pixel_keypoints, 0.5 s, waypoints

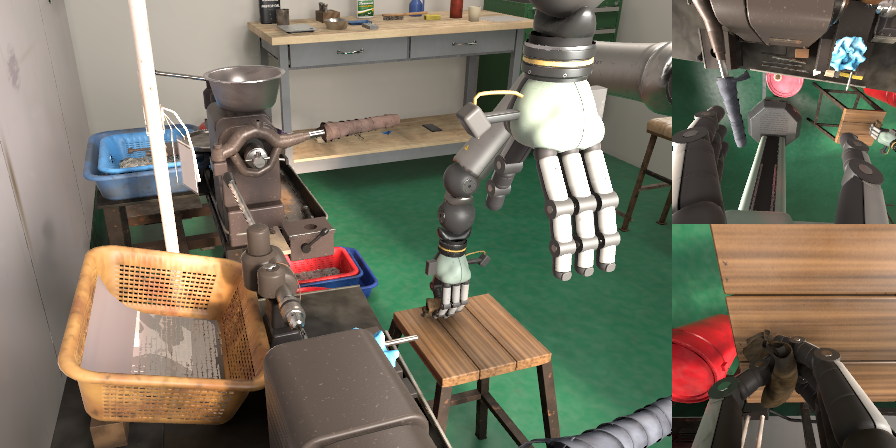R 244 193 1369, -3 91 40, 38 39 -84, 1, tips 0 -14 144, 23 -3 145, 0 5 148, -23 1 145. L 197 0 602, 2 90 43, -31 -40 86, 126, tips 0 76 145, 23 -74 147, 0 -74 147, -23 -74 147. Camera 1342, -2 -90 -43

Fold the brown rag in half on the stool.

R619567474613635474617640478t500505498i500499500m500494497r500499499 L713320500658459500745548500
